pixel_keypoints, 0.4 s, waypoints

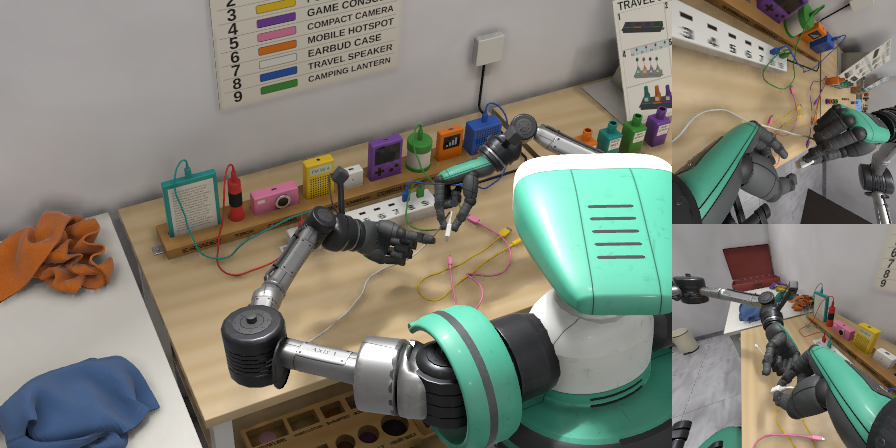R 210 -1 1722, -16 99 0, -98 -16 13, 0, tips 15 37 124, 16 56 125, 6 45 63, -10 42 56, -22 42 51. L 170 29 1721, 98 14 -13, -11 -10 -99, 13, tips 15 -27 124, 15 -67 125, 6 -43 74, -10 -40 66, -22 -39 60. Base. Camera 1324, 1 -74 -67

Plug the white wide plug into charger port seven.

R612387509603481523593477526t501509497i502490496m500500500r500500500l500500501 L503497494565525499564524502t500500500i500500500m500500500r500501499l500500500 B500500500
